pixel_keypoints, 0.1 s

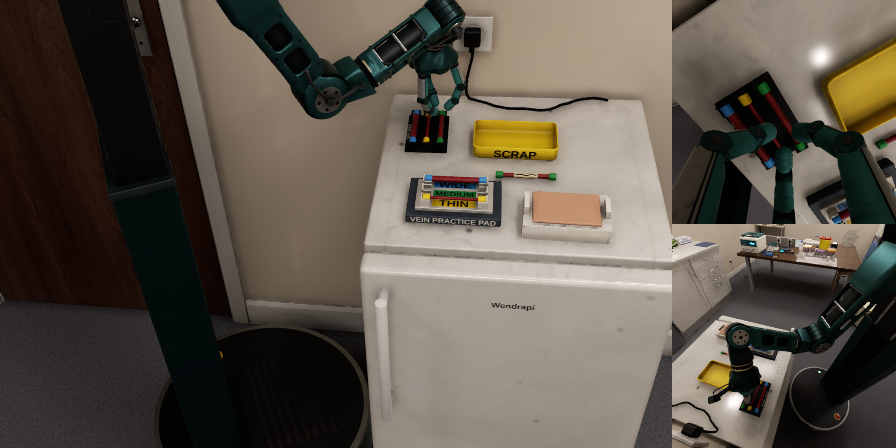R 214 -249 1651, 19 75 63, 36 55 -76, 19, tips 0 -18 152, 16 9 152, -15 9 152. Base. Camera 987, -7 -75 -66

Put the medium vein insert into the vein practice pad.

R595249502597319502605331502t500500500i500499500m500500500 B500500500
